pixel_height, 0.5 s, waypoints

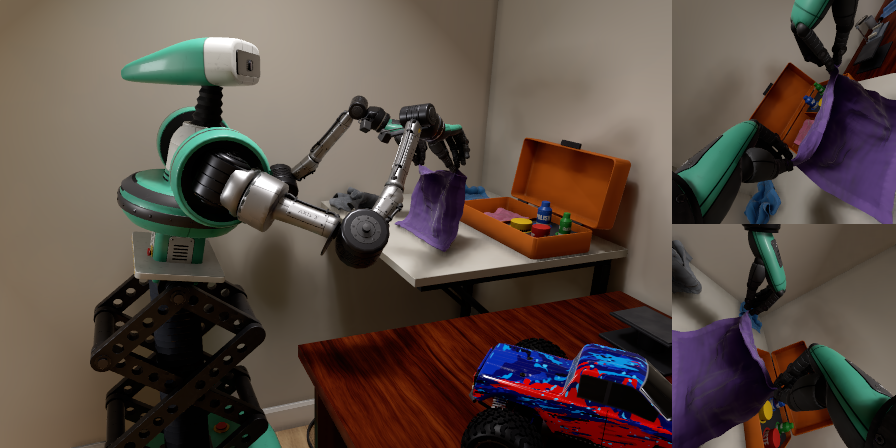R 293 287 1377, 49 85 18, 28 -35 90, 0, tips 14 38 126, 21 52 126, 4 48 124, -13 47 122, -27 49 109. L 231 312 1556, 38 91 15, -92 35 19, 0, tips 16 -45 125, 21 -59 126, 4 -47 125, -13 -47 121, -28 -49 109. Base. Camera 498, 0 31 95, 100 -1 0

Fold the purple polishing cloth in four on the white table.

R465183162501500496500t501511497i499494498m500500501r500500500l500500500 L429176136495492504500t500488496i499510497m500502499r500500500l500500500 B500500500
